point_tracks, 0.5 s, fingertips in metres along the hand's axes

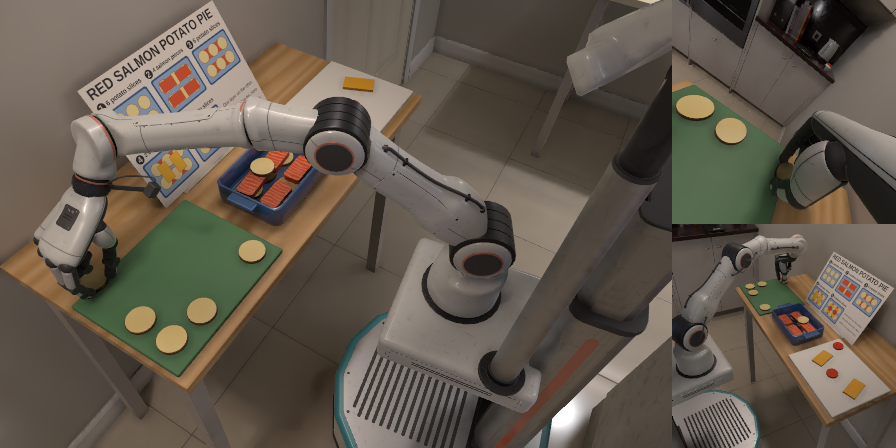R -462 111 1022, -3 64 77, -51 65 -56, 16, tips 22 40 177, 22 93 178, 9 62 105, -14 57 94, -31 56 84. Base. Camera 909, 3 -63 -77
0: (76.5, 242.0, 0.930)
1: (104.7, 273.3, 1.032)
2: (90.7, 286.4, 1.012)
3 thumb: (0.022, 0.040, 0.177)
4 index: (0.022, 0.093, 0.178)
5 middle: (0.009, 0.062, 0.105)
6 ring: (-0.014, 0.057, 0.094)
7 little: (-0.031, 0.056, 0.084)
base: (0.000, 0.000, 0.000)

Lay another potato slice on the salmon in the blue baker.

0: (74.5, 239.5, 0.935)
1: (108.0, 265.7, 1.045)
2: (83.0, 288.8, 1.009)
3 thumb: (0.021, 0.019, 0.176)
4 index: (0.021, 0.108, 0.178)
5 middle: (0.009, 0.062, 0.106)
7 little: (-0.030, 0.056, 0.084)
